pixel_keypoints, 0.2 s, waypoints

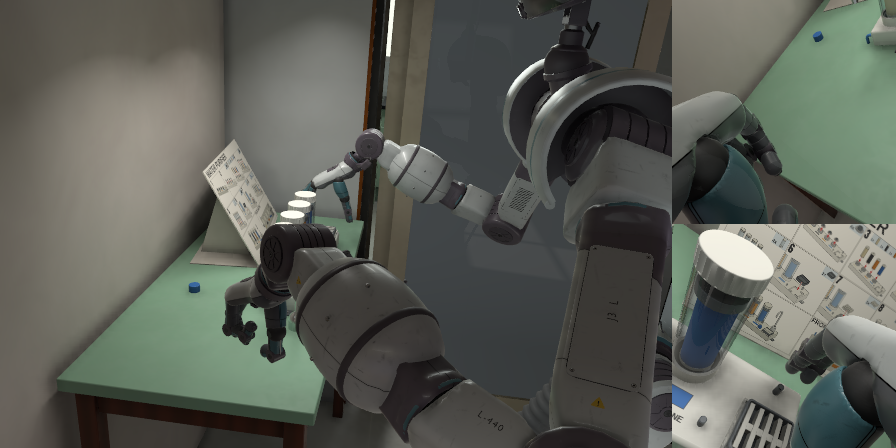R -31 -27 1691, -6 94 34, -99 -10 11, 119, tips 21 -14 152, 30 130 153, 6 130 154. L -136 211 939, -6 94 35, 74 27 -62, 18, tips 24 -31 133, 25 -86 136, 9 -54 93. Base. Camera 663, 6 -94 -34

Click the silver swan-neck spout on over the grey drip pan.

R491420496510481497468474496t500508501i500493501m500497500 L419591500427695498410679502t500500500i500501499m500500500 B500500500
